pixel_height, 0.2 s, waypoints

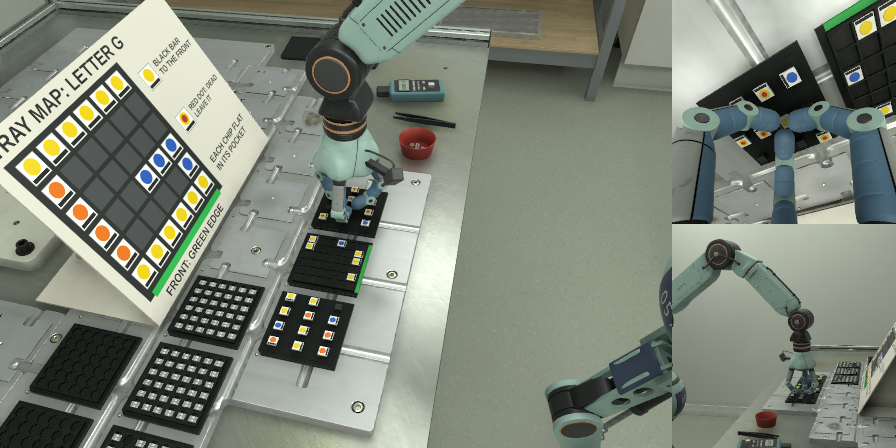R -10 594 635, 0 100 0, -97 0 -26, 9, tips 0 -13 134, 10 6 134, -11 7 134. Base. Camera 606, -3 70 71, 100 5 0

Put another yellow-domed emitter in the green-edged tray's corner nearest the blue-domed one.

R347208011500500500491t500503497i495497496m505496495
